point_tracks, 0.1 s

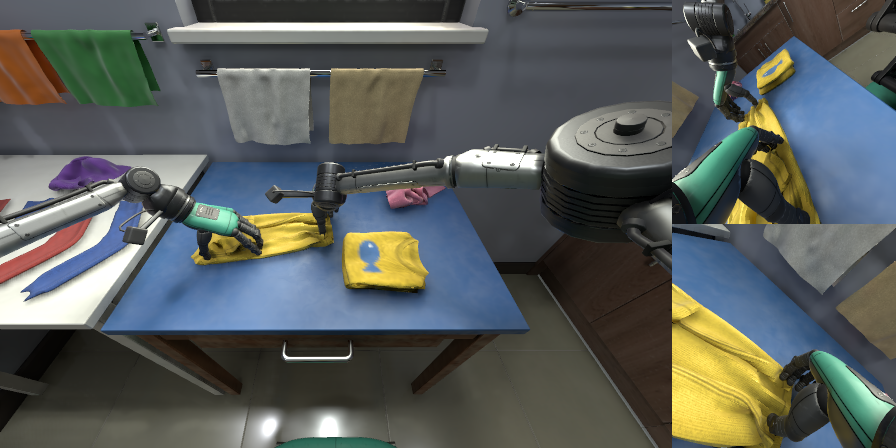R -38 -3 630, -1 70 71, -10 -71 70, 49, tips 15 15 124, 21 79 125, 4 79 125, -12 76 122, -28 81 110. L -243 67 565, 0 70 71, -99 12 -11, 96, tips 16 10 123, 21 -106 124, 4 -107 125, -12 -107 122, -28 -105 102. Base. Head 0 33. Camera 1217, 0 -70 -71
0: (318.6, 184.5, 0.545)
1: (321.4, 231.5, 0.606)
2: (319.8, 212.8, 0.654)
3: (0.015, 0.015, 0.124)
4: (0.021, 0.079, 0.125)
5: (0.004, 0.079, 0.125)
6: (-0.012, 0.076, 0.122)
7: (-0.028, 0.081, 0.110)
10: (212.8, 214.3, 0.479)
11: (205.5, 254.8, 0.558)
12: (256.7, 248.3, 0.571)
13: (0.016, 0.010, 0.123)
14: (0.021, -0.106, 0.124)
15: (0.004, -0.107, 0.125)
16: (-0.012, -0.107, 0.122)
17: (-0.028, -0.105, 0.102)
base: (0.000, 0.000, 0.000)
head: (-0.001, 0.577)

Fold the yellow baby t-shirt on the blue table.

0: (319.0, 186.0, 0.548)
1: (321.7, 231.7, 0.611)
2: (320.3, 215.3, 0.654)
3: (0.015, 0.019, 0.124)
4: (0.021, 0.074, 0.125)
5: (0.004, 0.074, 0.125)
6: (-0.012, 0.071, 0.122)
7: (-0.028, 0.078, 0.110)
10: (213.6, 214.8, 0.481)
11: (205.8, 255.2, 0.560)
12: (256.9, 248.9, 0.573)
13: (0.016, 0.007, 0.124)
14: (0.021, -0.105, 0.124)
15: (0.004, -0.107, 0.126)
16: (-0.013, -0.106, 0.122)
